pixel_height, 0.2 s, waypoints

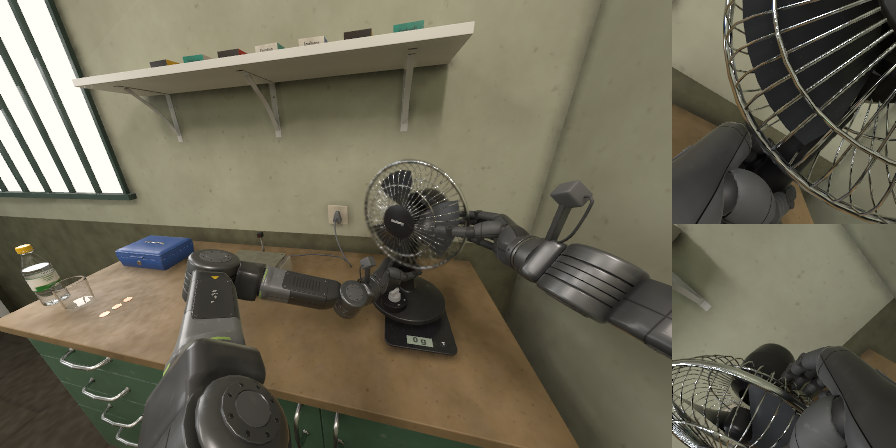R 234 184 435, -67 12 73, 73 -1 68, 73, tips 14 3 125, 20 92 126, 3 92 125, -13 92 121, -28 89 109. L 211 365 528, 99 16 2, 0 16 -99, 0, tips 15 -43 121, 20 -62 124, 4 -54 123, -12 -60 121, -27 -69 109. Camera 505, -2 37 93, 100 5 0

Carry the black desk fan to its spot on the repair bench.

R433222326502492500485t503538495i501479500m501489499r500494500 L399271145501488500501t503479490i500511497m500501500r500504498l500503499
